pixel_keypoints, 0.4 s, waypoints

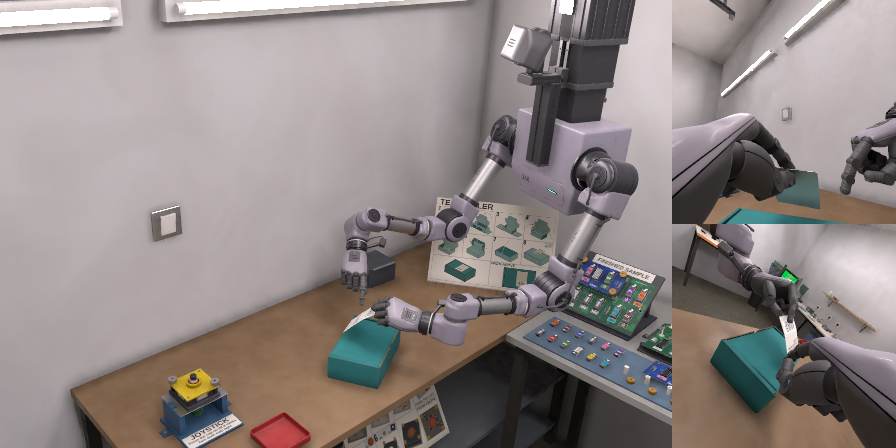R 70 219 1996, -3 98 20, -8 20 -98, 0, tips 32 78 95, 26 110 121, 5 40 64, -11 38 59, -27 36 54. L 111 242 1835, -70 17 70, 65 57 51, 0, tips 16 -41 124, 21 -51 125, 5 -45 67, -12 -42 59, -27 -39 54. Base. Camera 1119, 2 -91 -40

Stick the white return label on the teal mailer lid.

R523549499t500500500i500500500m500500500r500500501l500500500 L571634504541641504537636504t502496499i500504499m500500500r500500500l500499498 B500500500
